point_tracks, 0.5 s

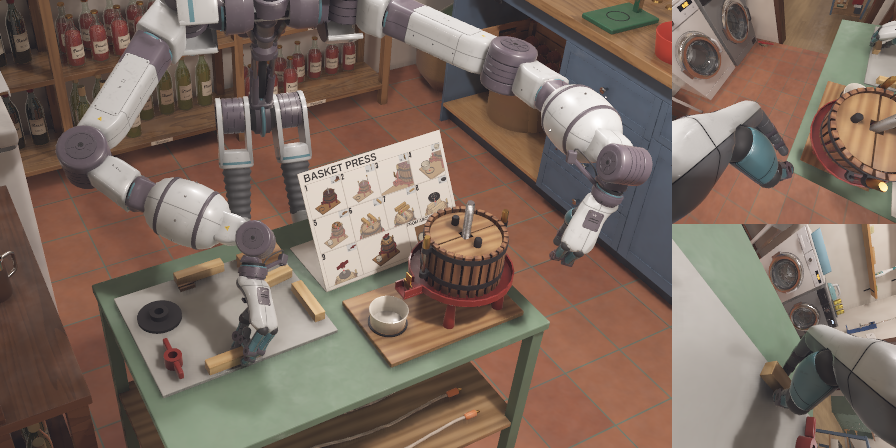R -210 284 1909, -47 82 33, 49 56 -67, 11, tips 21 35 153, 23 79 155, 8 54 91. L 491 51 1894, -18 35 92, 30 -87 39, 3, tips 21 -41 153, 24 -76 155, 9 -54 93. Base. Camera 1449, 3 -78 -62
0: (264.8, 308.5, 1.869)
1: (238.0, 346.1, 1.919)
2: (243.7, 355.2, 1.899)
3: (0.021, 0.035, 0.153)
4: (0.023, 0.079, 0.155)
5: (0.008, 0.054, 0.091)
10: (580.7, 227.5, 1.784)
11: (557.9, 241.5, 1.899)
12: (555.8, 250.9, 1.890)
13: (0.021, -0.041, 0.153)
14: (0.024, -0.076, 0.155)
15: (0.009, -0.054, 0.093)
base: (0.000, 0.000, 0.000)

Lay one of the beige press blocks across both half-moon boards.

0: (274.5, 294.7, 1.852)
1: (248.2, 334.5, 1.899)
2: (252.0, 340.4, 1.885)
3: (0.024, 0.060, 0.146)
4: (0.027, 0.054, 0.147)
5: (0.008, 0.054, 0.084)
15: (0.009, -0.055, 0.092)
